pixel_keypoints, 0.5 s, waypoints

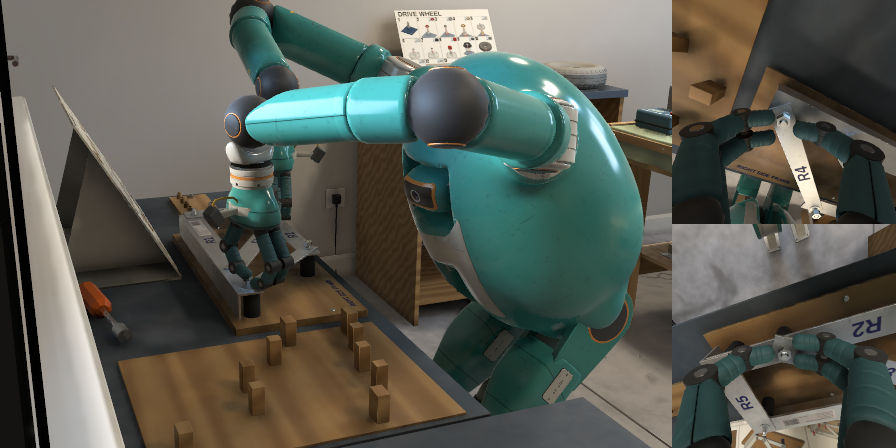R -103 -11 1524, -1 95 30, 12 30 -95, 17, tips 0 -18 130, 12 16 130, -12 17 131. L -117 85 1220, -1 95 31, -71 -22 67, 17, tips 0 18 130, 12 -17 131, -12 -16 130. Base. Camera 504, 1 -95 -30

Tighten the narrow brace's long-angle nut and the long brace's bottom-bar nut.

R439390502432487494447490510t500500500i500500500m500500500 L413467500404588487425585514t500500500i500500500m500500500 B500500500
